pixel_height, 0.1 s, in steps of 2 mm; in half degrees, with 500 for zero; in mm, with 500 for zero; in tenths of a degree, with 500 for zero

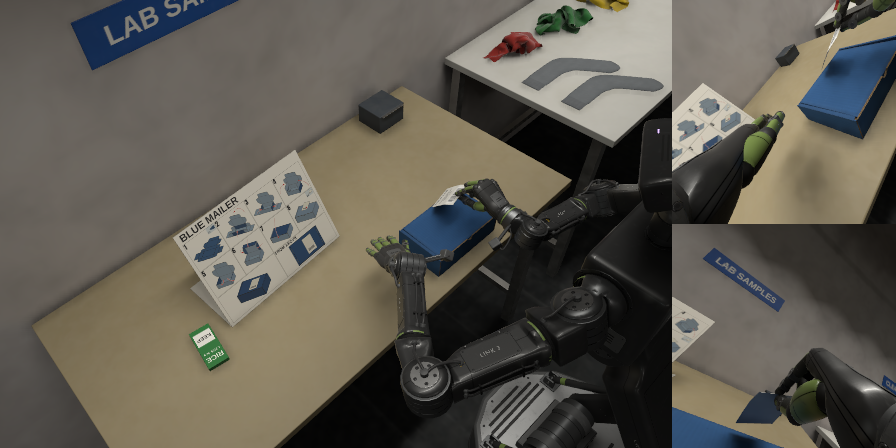R 261 1152 1083, -59 52 62, -27 -85 46, 0, tips 13 38 123, 18 48 125, 6 45 63, -11 43 56, -22 42 51. L 76 1220 877, -1 100 8, 27 8 -96, 28, tips 55 -104 75, 26 -143 97, 4 -151 105, -18 -145 97, -39 -119 90. Base. Camera 2186, -5 76 65, 100 7 0

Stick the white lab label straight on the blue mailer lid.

R460196514488507513501t501509497i501491496m500500500r500500500l500500500 L394270480505521500498i500500500m500501500r500500500l499496496 B500500500
